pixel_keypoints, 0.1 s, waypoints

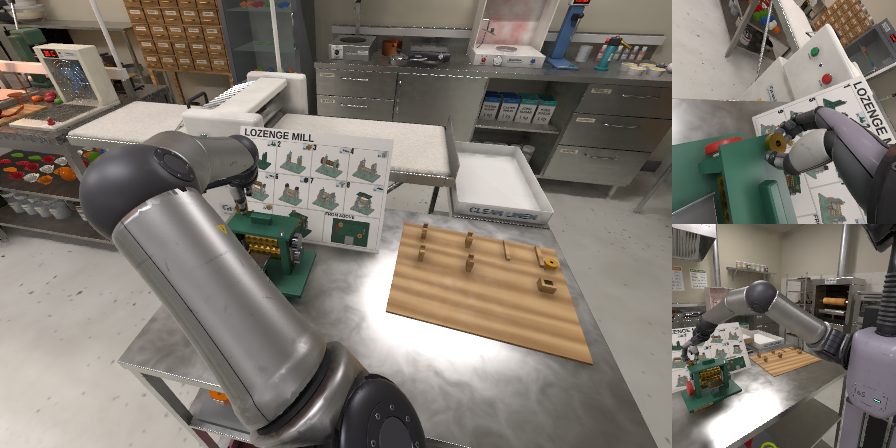R -222 -40 722, 0 78 62, -37 -58 73, 21, tips 13 24 104, 20 58 105, 5 56 105, -8 34 50. Base. Head -78 40. Camera 597, 0 -76 -64

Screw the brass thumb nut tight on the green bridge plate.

R395405499405477508408469494t501512496i499493498m500496498r500500499 B500500500
